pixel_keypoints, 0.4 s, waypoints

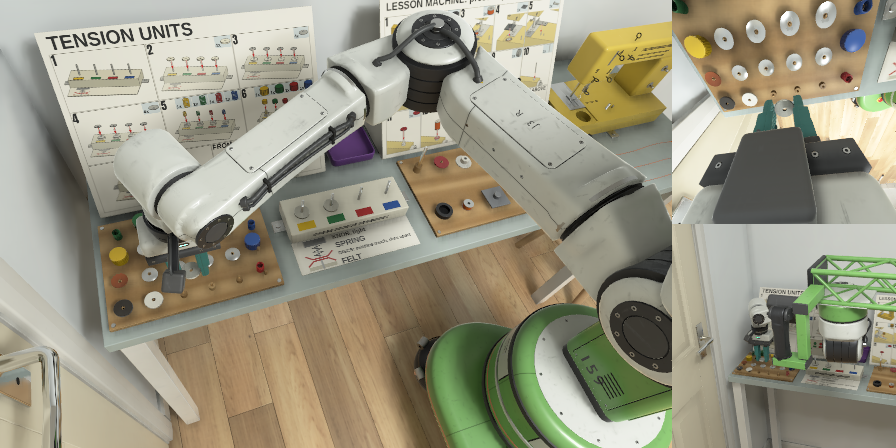R -219 65 684, -12 54 83, 93 -23 28, 27. Base. Camera 704, 12 -54 -83

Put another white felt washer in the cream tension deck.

R447419585433494575457486571 B500500500
